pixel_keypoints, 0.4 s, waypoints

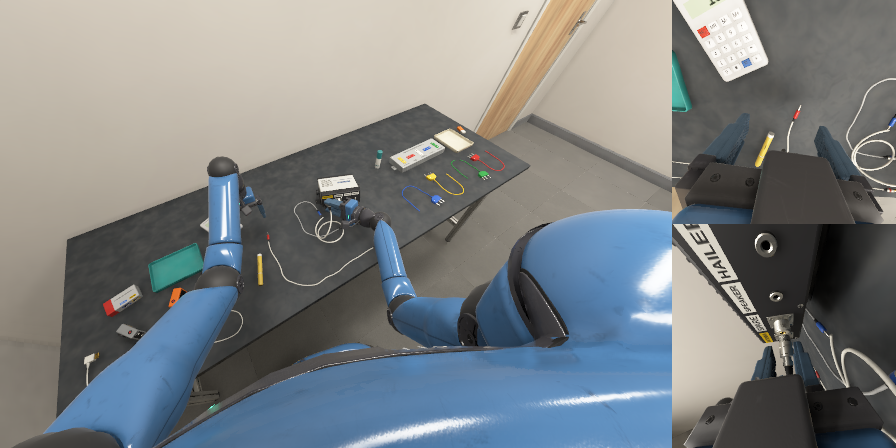R -28 -74 891, -82 -30 48, 10 75 65, 28. L -314 -21 807, 0 58 82, 90 -35 25, 94. Camera 771, 0 -58 -82

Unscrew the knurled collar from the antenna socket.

R518492522493469515492475493 L401456500
